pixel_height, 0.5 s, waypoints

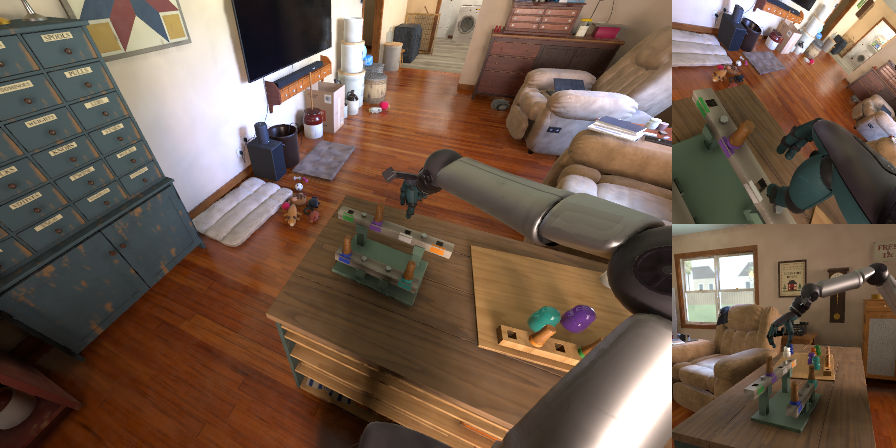R 205 487 582, -1 100 3, 4 -3 100, 40, tips 15 19 125, 23 74 126, 6 74 125, -10 41 65, -21 39 59. Base. Camera 735, 0 69 72, 100 0 0

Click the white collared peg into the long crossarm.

R479245216498516500501t500500500i500500500m500500500r500499501l500500500 B500500500
